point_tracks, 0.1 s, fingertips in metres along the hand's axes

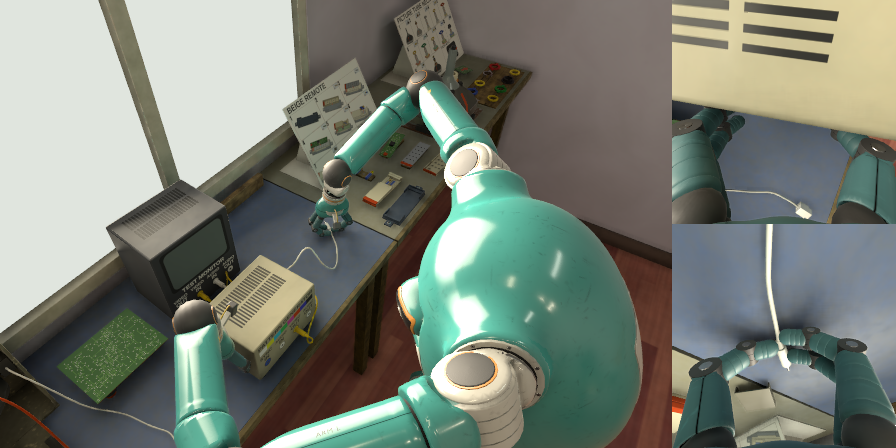R -21 22 1342, -10 62 77, -97 11 -21, 4, tips 0 -14 130, 12 3 131, -12 10 131. L -239 281 1003, 0 49 87, 87 42 -24, 90, tips 0 54 145, 12 -53 146, -12 -53 147. Base. Camera 967, 0 -71 -71
0: (331.7, 203.2, 1.249)
1: (331.7, 230.3, 1.345)
2: (323.6, 231.2, 1.340)
3 thumb: (0.000, -0.014, 0.130)
4 index: (0.012, 0.003, 0.131)
5 middle: (-0.012, 0.010, 0.131)
10: (210.2, 338.8, 0.899)
11: (244.6, 367.3, 0.990)
12: (202.5, 342.0, 1.017)
13 thumb: (0.000, 0.054, 0.145)
14 index: (0.012, -0.053, 0.146)
15 middle: (-0.012, -0.053, 0.147)
base: (0.000, 0.000, 0.000)

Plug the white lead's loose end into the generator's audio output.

0: (331.7, 202.1, 1.246)
1: (331.1, 229.4, 1.341)
2: (324.2, 230.2, 1.337)
3 thumb: (0.000, 0.001, 0.121)
4 index: (0.012, -0.007, 0.124)
5 middle: (-0.012, -0.003, 0.124)
10: (210.3, 338.8, 0.899)
11: (244.8, 367.4, 0.990)
12: (202.6, 342.0, 1.017)
base: (0.000, 0.000, -0.001)
